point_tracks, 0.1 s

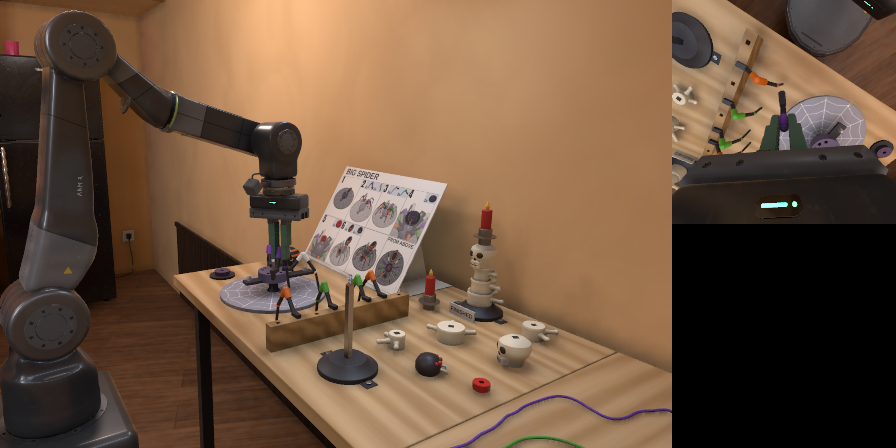R -113 59 1022, 0 98 19, -93 -7 37, 12. Base. Camera 427, 2 -98 -22
0: (277.9, 193.3, 0.999)
1: (286.4, 252.7, 1.016)
2: (272.5, 251.3, 1.028)
base: (0.000, 0.000, 0.000)

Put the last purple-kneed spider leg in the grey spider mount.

0: (281.6, 191.5, 1.028)
1: (285.9, 249.4, 1.044)
2: (279.7, 247.8, 1.058)
